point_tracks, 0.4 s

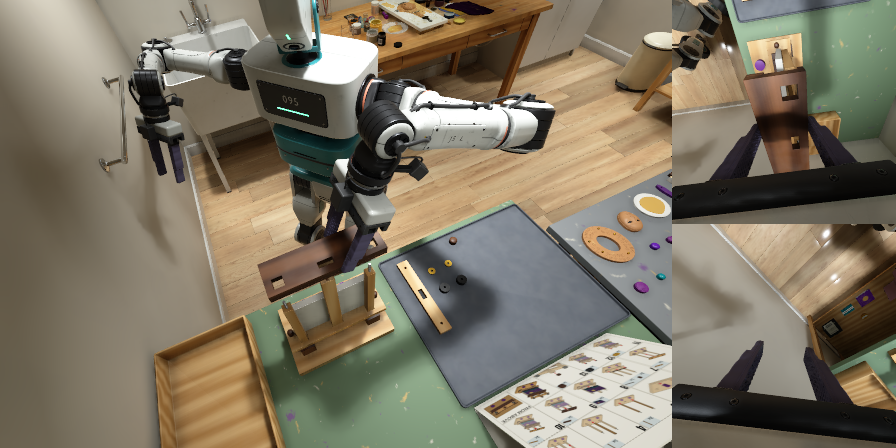R -497 -149 950, -9 80 59, 88 34 -33, 66. L 6 47 607, -23 67 70, 40 73 -56, 75. Base. Camera 906, -8 -58 -81
0: (160.4, 134.9, 0.880)
1: (160.0, 169.3, 0.965)
2: (180.3, 177.6, 0.936)
10: (355.7, 202.8, 0.523)
11: (348.8, 267.3, 0.581)
12: (328.7, 229.3, 0.634)
base: (0.000, 0.000, 0.000)

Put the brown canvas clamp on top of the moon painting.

0: (160.5, 134.7, 0.880)
1: (160.0, 169.2, 0.965)
2: (180.3, 177.5, 0.936)
10: (355.5, 212.7, 0.531)
11: (347.4, 273.7, 0.591)
12: (329.5, 239.5, 0.639)
